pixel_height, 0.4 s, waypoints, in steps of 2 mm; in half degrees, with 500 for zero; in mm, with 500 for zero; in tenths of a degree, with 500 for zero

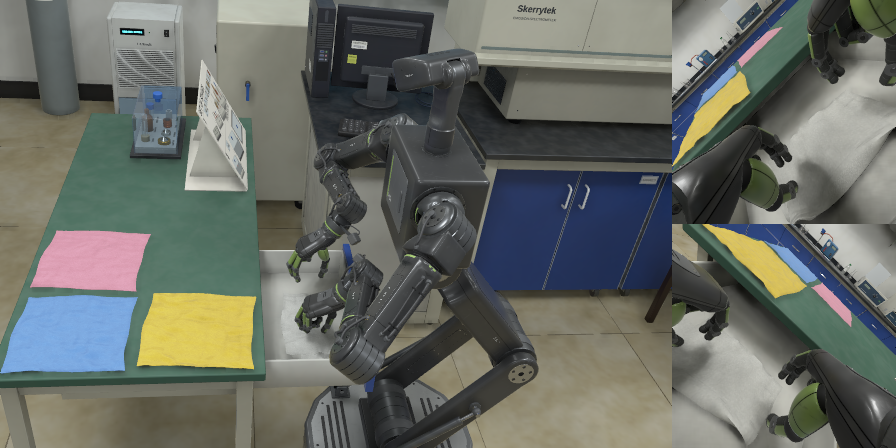R 33 1145 1491, 1 100 0, -97 1 -26, 50, tips 15 14 124, 24 80 125, 6 80 126, -10 40 66, -21 39 60. L 58 1183 1324, -1 100 1, 100 1 -8, 26, tips 15 -26 124, 23 -67 125, 6 -67 125, -10 -40 66, -21 -39 59. Base. Camera 1918, 5 55 84, 100 -9 0

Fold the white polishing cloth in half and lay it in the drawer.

R308274387500500500499t500500500i500500500m500500500r500500499l500500500 L310326371500536500505t500502500i500496500m500496500r500500500l500500500
